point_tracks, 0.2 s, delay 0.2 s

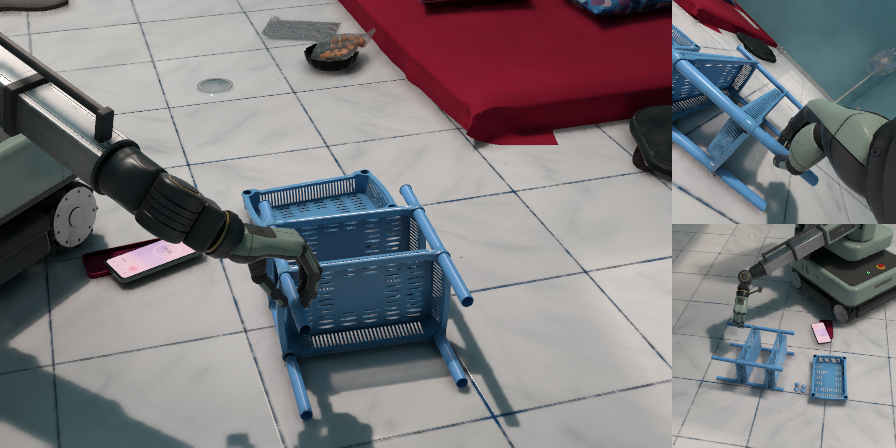R -60 98 1447, 28 83 48, 90 -40 16, 13, tips 15 31 124, 21 60 125, 5 58 125, -13 55 122. Camera 989, -1 -86 -51
0: (265.3, 222.0, 1.389)
1: (281.6, 297.7, 1.444)
2: (302.7, 288.1, 1.449)
3: (0.015, 0.031, 0.124)
4: (0.021, 0.060, 0.125)
5: (0.005, 0.058, 0.125)
6: (-0.013, 0.055, 0.122)

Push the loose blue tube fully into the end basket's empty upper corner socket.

0: (264.5, 220.7, 1.393)
1: (284.9, 294.4, 1.449)
2: (297.8, 288.6, 1.452)
3: (0.014, 0.053, 0.116)
4: (0.020, 0.046, 0.120)
5: (0.004, 0.051, 0.122)
6: (-0.012, 0.052, 0.120)
